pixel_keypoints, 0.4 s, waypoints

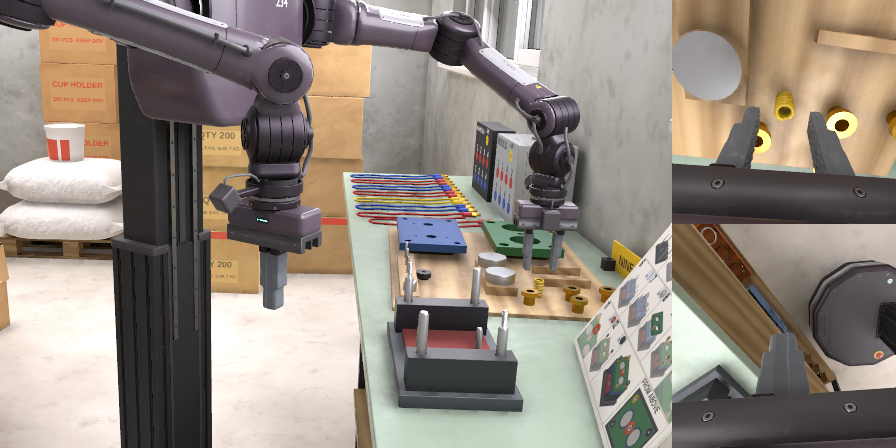R -79 93 906, -3 97 26, -86 -16 48, 0. L 395 77 1389, -3 97 25, 100 4 -1, 40. Base. Camera 491, 3 -97 -26

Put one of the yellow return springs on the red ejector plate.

R438471500444612499428606501 L707496504 B500500500
